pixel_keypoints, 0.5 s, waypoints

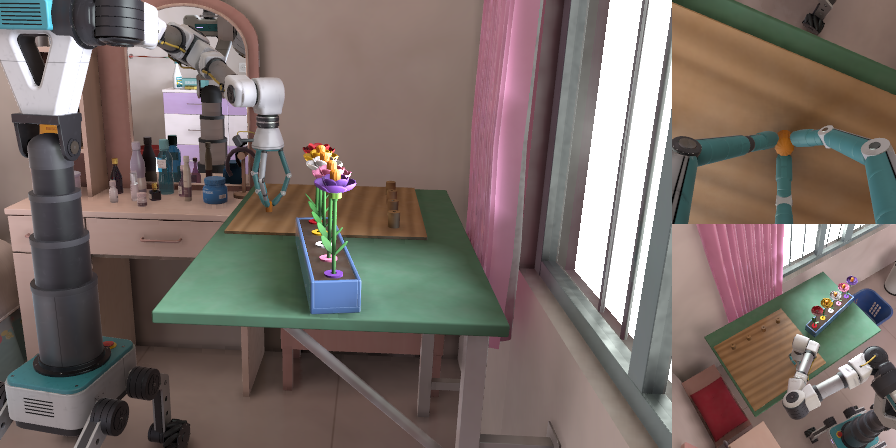R -182 -59 1716, -2 96 29, 20 -28 94, 13, tips 0 -12 199, 11 7 199, -11 6 199. Base. Camera 1253, 2 -96 -28

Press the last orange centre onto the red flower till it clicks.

R457342471454411475458410469t500509497i487492495m512493495 B500500500
